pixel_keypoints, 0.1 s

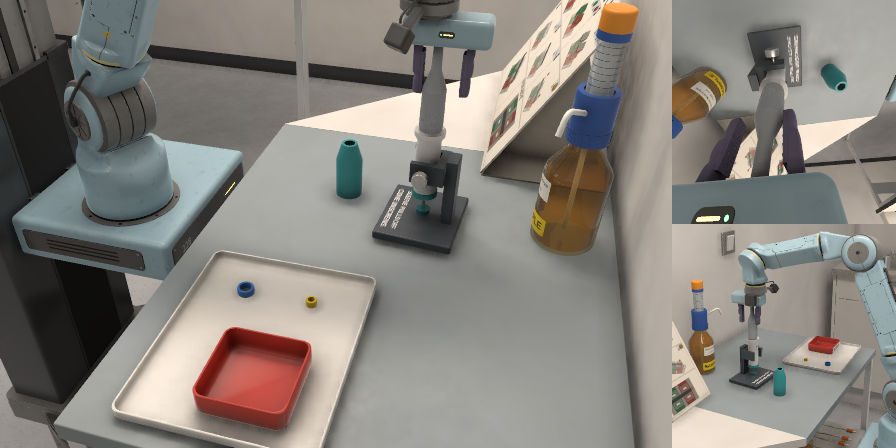R 110 -178 804, 0 81 58, -97 -14 20, 45. Camera 544, 0 -81 -59

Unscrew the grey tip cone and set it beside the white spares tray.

R590143499609290499557283499
